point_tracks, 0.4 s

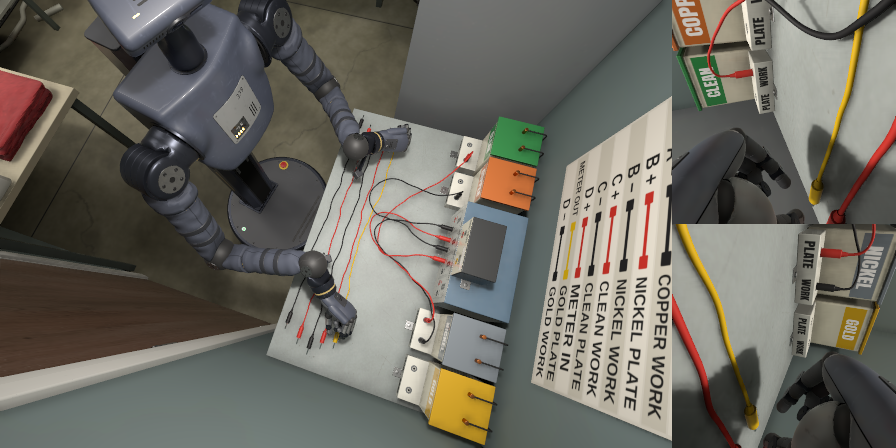R 3 304 887, -21 91 37, 96 27 -12, 11, tips 15 28 125, 15 65 126, 6 43 74, -10 40 66, -21 39 60. L 206 -295 1036, 27 -61 74, -95 -28 12, 12, tips 15 -28 124, 15 -66 125, 7 -44 74, -10 -40 66, -21 -39 60. Base. Camera 975, -5 -26 -97
0: (345.6, 296.5, 0.843)
1: (330.8, 330.1, 0.889)
2: (341.5, 333.5, 0.885)
3: (0.015, 0.028, 0.125)
4: (0.015, 0.065, 0.126)
5: (0.006, 0.043, 0.074)
6: (-0.010, 0.040, 0.066)
7: (-0.021, 0.039, 0.060)
10: (393.1, 148.7, 0.947)
11: (393.5, 131.5, 1.038)
12: (402.9, 133.9, 1.034)
13: (0.015, -0.028, 0.124)
14: (0.015, -0.066, 0.125)
15: (0.007, -0.044, 0.074)
16: (-0.010, -0.040, 0.066)
17: (-0.021, -0.039, 0.060)
base: (0.000, 0.000, 0.000)

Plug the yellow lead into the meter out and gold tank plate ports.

0: (344.7, 299.3, 0.865)
1: (330.7, 332.1, 0.911)
2: (340.4, 335.3, 0.907)
3: (0.015, 0.031, 0.125)
4: (0.015, 0.063, 0.126)
7: (-0.021, 0.039, 0.059)
10: (392.8, 150.3, 0.973)
11: (393.6, 133.5, 1.064)
12: (402.5, 135.8, 1.061)
13: (0.015, -0.030, 0.124)
14: (0.015, -0.064, 0.125)
17: (-0.021, -0.039, 0.059)
